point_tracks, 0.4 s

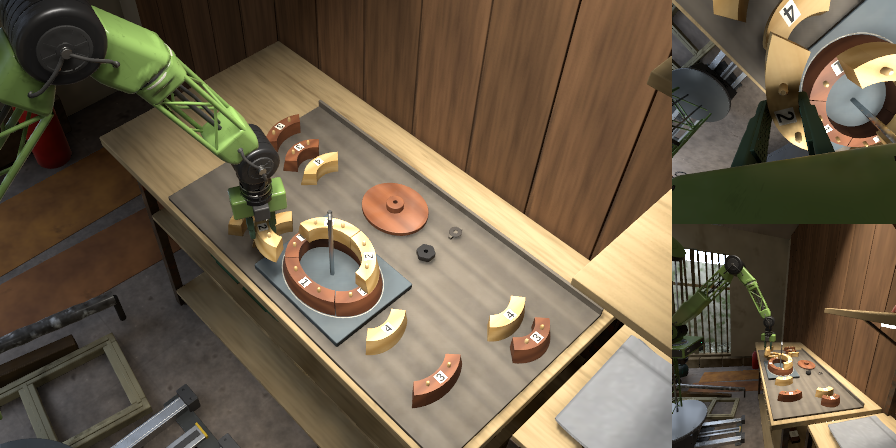R -158 20 1612, 2 64 77, 96 -23 16, 34. Base. Camera 1372, -2 -64 -77
0: (256.3, 195.2, 1.520)
1: (249.8, 234.9, 1.608)
2: (274.0, 229.2, 1.617)
base: (0.000, 0.000, 0.000)

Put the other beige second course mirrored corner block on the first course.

0: (281.8, 224.6, 1.463)
1: (279.1, 266.8, 1.547)
2: (292.8, 255.6, 1.565)
